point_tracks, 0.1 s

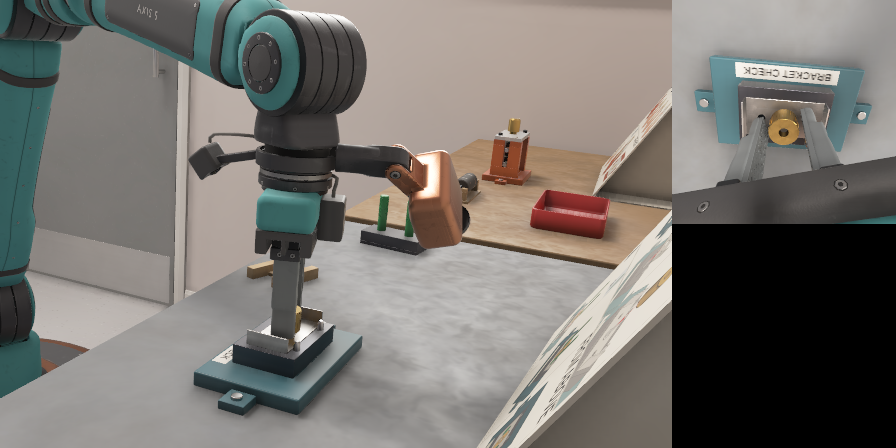R -45 83 657, -8 96 26, 8 -25 96, 33. Camera 307, 8 -96 -26
0: (294.0, 184.9, 0.625)
1: (281.4, 325.2, 0.631)
2: (289.7, 303.3, 0.682)

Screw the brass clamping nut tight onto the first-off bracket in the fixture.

0: (293.6, 184.3, 0.625)
1: (299.8, 324.2, 0.635)
2: (272.5, 303.0, 0.678)
